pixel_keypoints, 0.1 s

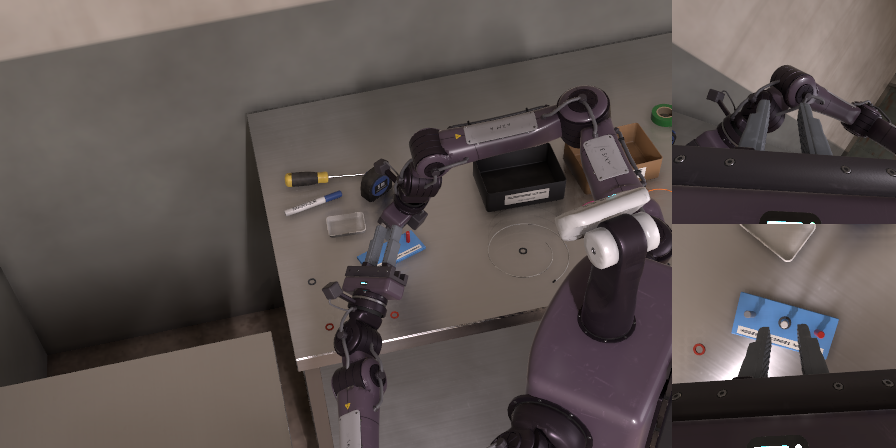R 121 13 2038, -20 47 86, 65 -59 48, 26. L 94 16 1745, 27 -92 29, 70 -2 -72, 28. Camera 1588, -9 -68 -73

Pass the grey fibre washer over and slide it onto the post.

R580459483558511484571492484 L534605500
